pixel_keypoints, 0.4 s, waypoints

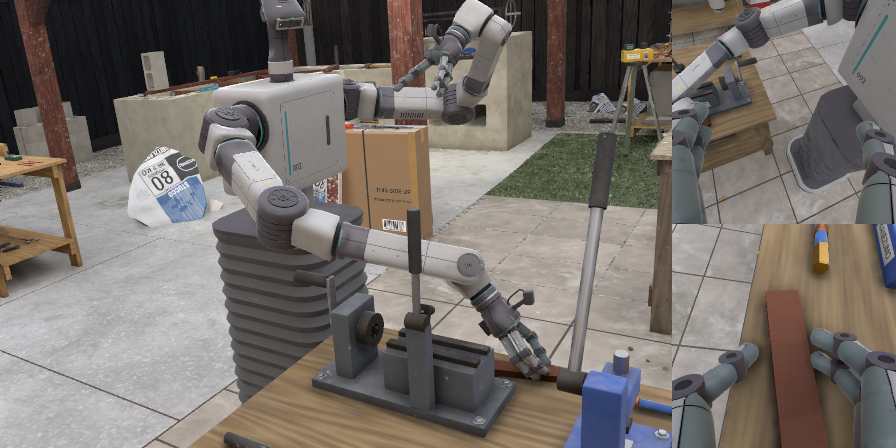R 397 272 1258, 62 77 -17, -46 17 -87, 46, tips 0 -32 146, 12 31 147, -12 31 147. L 197 -327 1556, -60 78 -20, -53 -20 82, 126, tips 0 75 145, 12 -74 147, -12 -74 147. Camera 704, -9 -95 -31

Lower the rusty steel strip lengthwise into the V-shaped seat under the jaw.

R661635498704701497699718501t500500500i500500500m500496499 L609241500562294500601297500
